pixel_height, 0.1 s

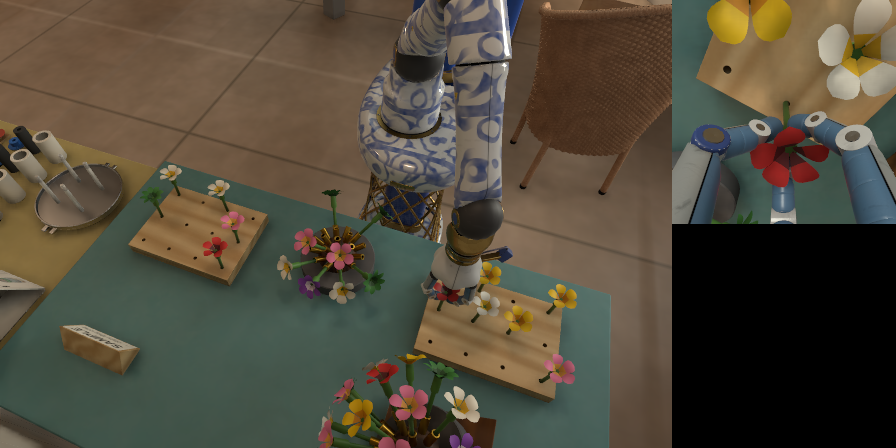R 209 770 391, 0 100 -1, -32 -1 -95, 9, tips 0 -10 145, 11 6 146, -13 7 146. Base. Camera 867, -1 81 59, 100 1 0

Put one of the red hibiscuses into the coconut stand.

R447284130501500500491t500503499i489495494m511495495 B500500500
